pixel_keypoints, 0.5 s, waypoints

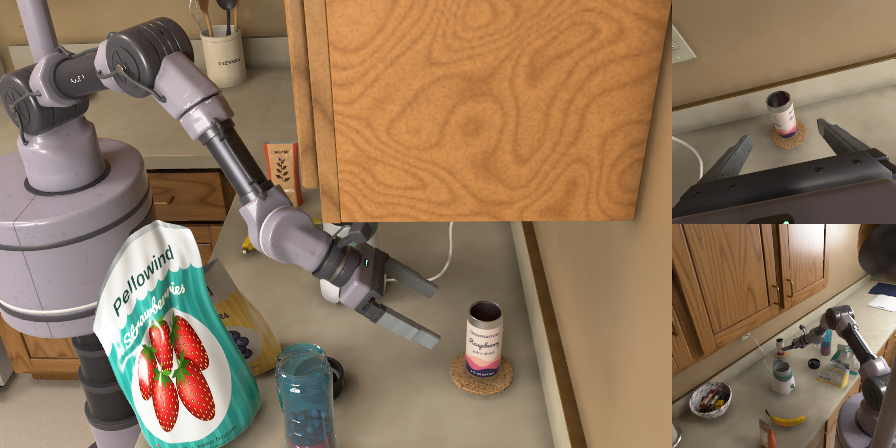R 143 137 1153, 85 48 22, -9 54 -84, 110. Camera 861, -6 -84 -53

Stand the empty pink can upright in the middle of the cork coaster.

done
